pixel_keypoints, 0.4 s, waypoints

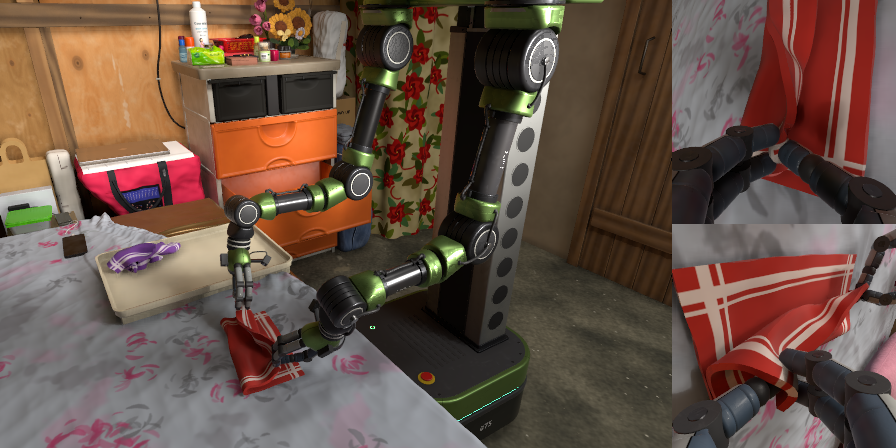R -234 199 1150, 16 90 -40, 41 -43 -80, 0, tips 0 -5 145, 12 5 146, -12 6 146. L -116 292 1003, -76 51 39, 63 44 64, 0, tips 0 5 144, 12 -11 146, -12 -12 147. Base. Camera 1192, 0 -91 -41

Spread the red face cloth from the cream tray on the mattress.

R397550491400620493405617497t500528482i500478488m500478488 L487664500449700500443697500t500473483i500522489m500523489 B500500500
